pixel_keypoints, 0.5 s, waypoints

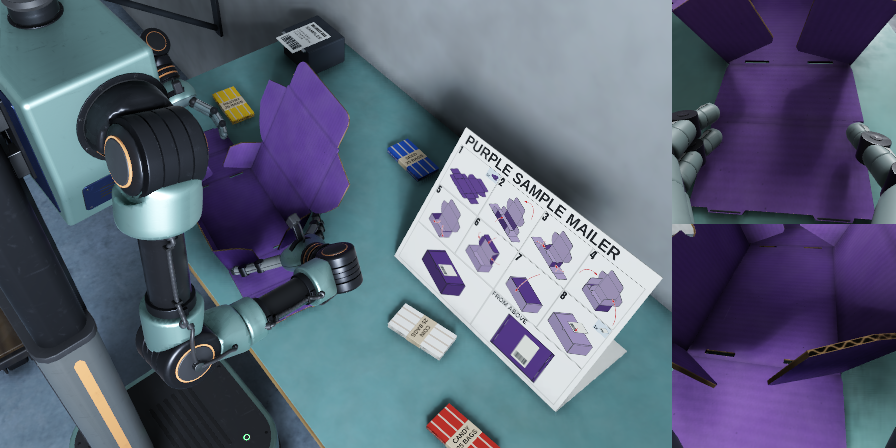R -119 37 1431, -53 -16 83, 77 -49 40, 126, tips 0 -101 126, 12 100 130, -12 100 130. L -309 -182 1616, 44 90 4, -86 44 -26, 103, tips 0 61 146, 12 -59 146, -12 -60 147. Base. Camera 1150, 0 -64 -77

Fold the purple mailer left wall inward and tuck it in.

R468544500407554500467500500t500500500i500502498m500502498 L339314506336403506389369507t500500500i500500500m500500500 B500500500
